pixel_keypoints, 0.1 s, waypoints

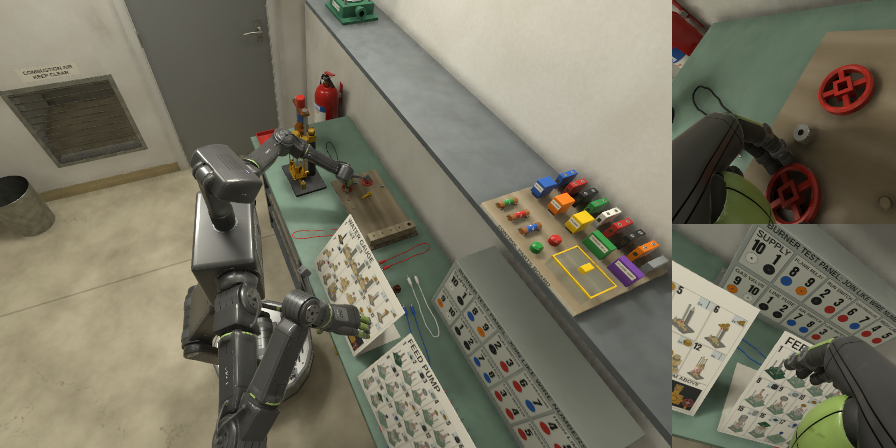R 16 273 934, -5 61 79, 98 -12 15, 96, tips 15 -12 123, 21 106 124, 4 106 125, -13 107 122, -28 104 102. L 56 -182 1727, -6 59 80, -16 79 -60, 49, tips 15 -14 125, 24 -78 126, 6 -79 125, -9 -40 64, -21 -39 57. Base. Camera 2114, 4 -60 -80

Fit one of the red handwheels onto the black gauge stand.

R508624499484657501526646499t500500500 L513414494509447497511435492t501483497i499510498m500510498r500500496l500500497 B500500500
